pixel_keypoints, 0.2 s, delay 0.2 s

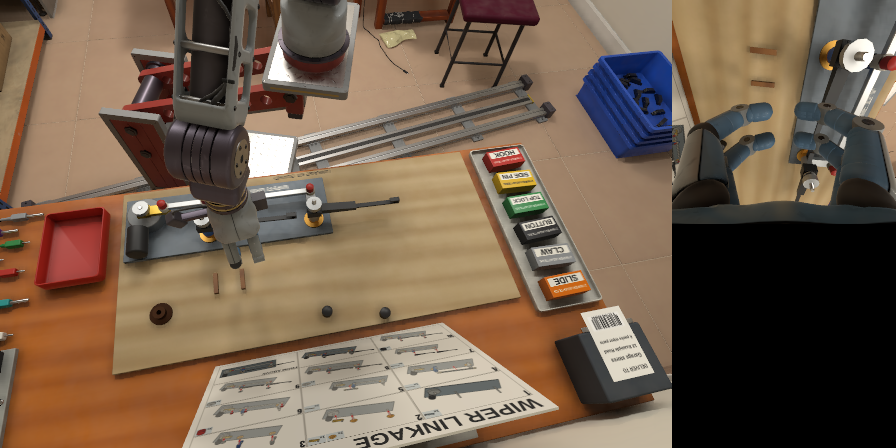R -162 30 660, -6 45 89, -32 -85 41, 21, tips 19 -18 131, 18 18 131, -18 18 131, -18 -18 131. Base. Camera 1508, 5 -45 -89

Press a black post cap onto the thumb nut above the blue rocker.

R461538496466591498460564494t500500500i500500500m500500501r500500500 B500500500
